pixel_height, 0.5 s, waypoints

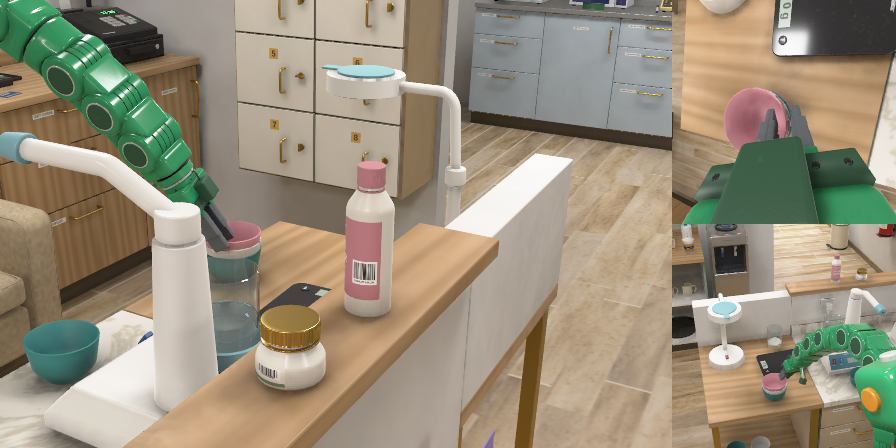R -193 562 1373, 53 85 6, -19 19 -96, 22. Camera 663, 1 36 93, 100 -1 0

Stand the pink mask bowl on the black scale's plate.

R221238100500500501478
